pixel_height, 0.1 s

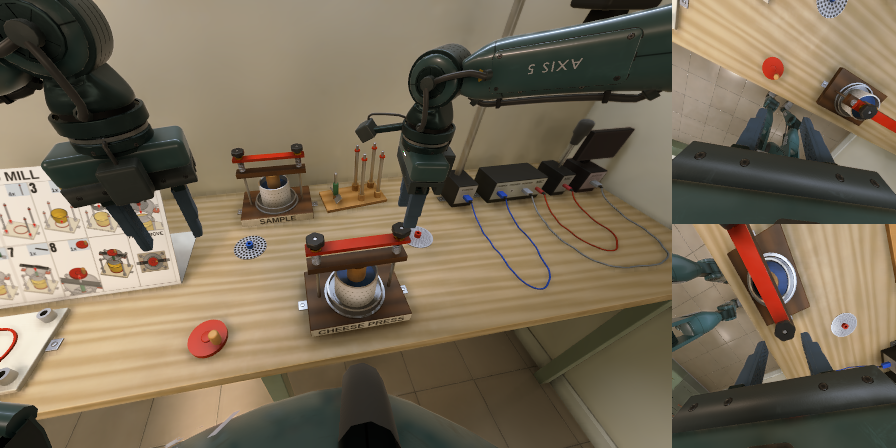R 125 289 356, -1 100 1, 3 -1 100, 47. L -209 230 239, 0 100 0, 91 0 42, 47. Base. Head 5 42. Camera 546, 0 67 74, 100 0 0

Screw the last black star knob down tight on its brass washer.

R411210261500483500500 L170232315 B500500500 E499500
